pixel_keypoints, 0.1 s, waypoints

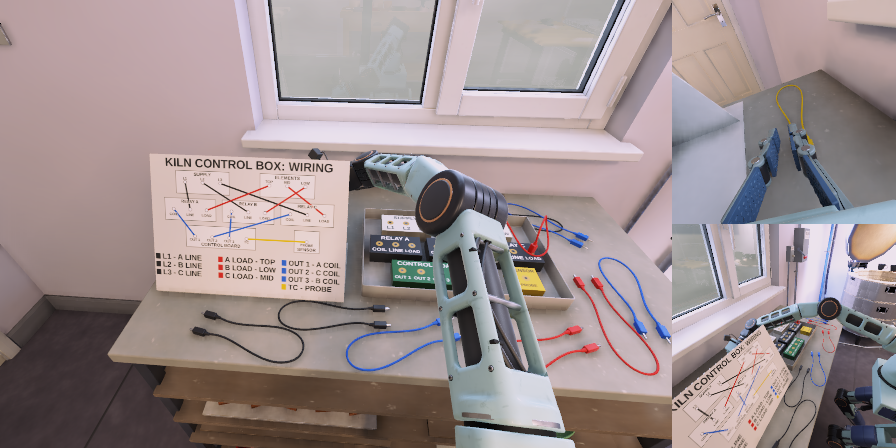R -156 -55 903, -84 26 47, 23 -61 76, 17. Base. Camera 589, 0 -77 -63

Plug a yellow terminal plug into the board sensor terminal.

R478455522441480521445469521 B500499500
